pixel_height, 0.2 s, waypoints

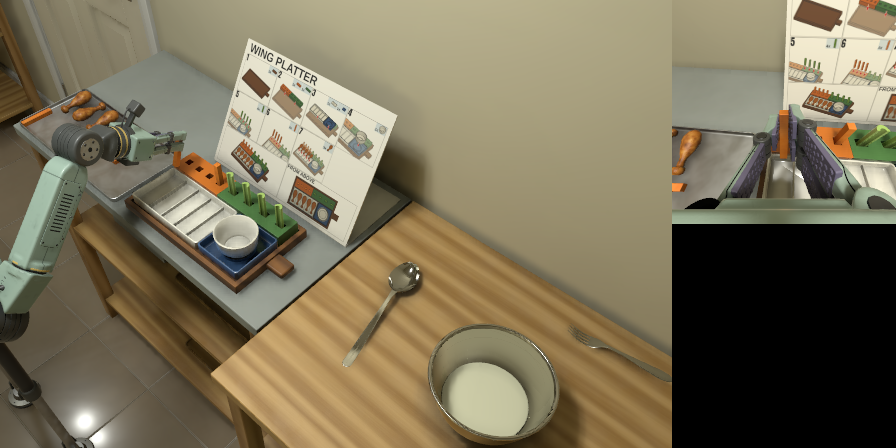R -352 900 1081, 52 51 68, 80 0 -61, 11. Base. Camera 1035, 0 74 68, 100 0 0

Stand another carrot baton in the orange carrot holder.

R189142142522506481496 B500500500
